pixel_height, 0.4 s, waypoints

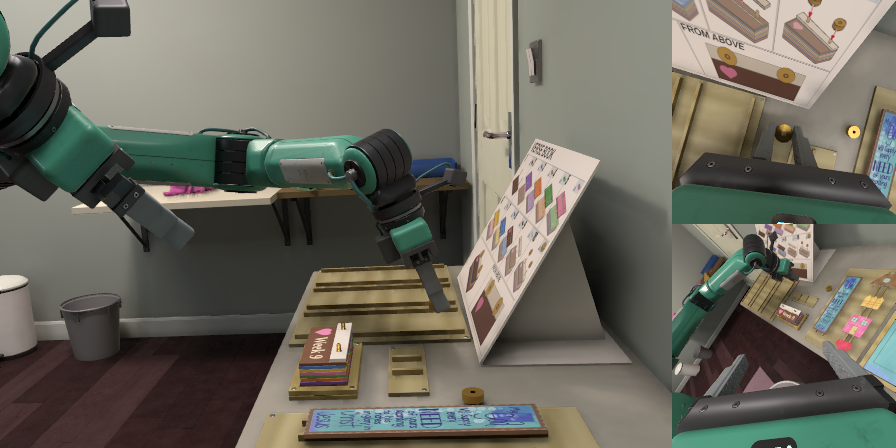R -174 72 564, 34 60 72, 63 42 -65, 110. L 123 278 876, 35 93 0, 2 -1 -100, 25. Camera 354, -1 18 98, 100 6 0

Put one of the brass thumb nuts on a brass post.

R139196283 L381278108498511500492
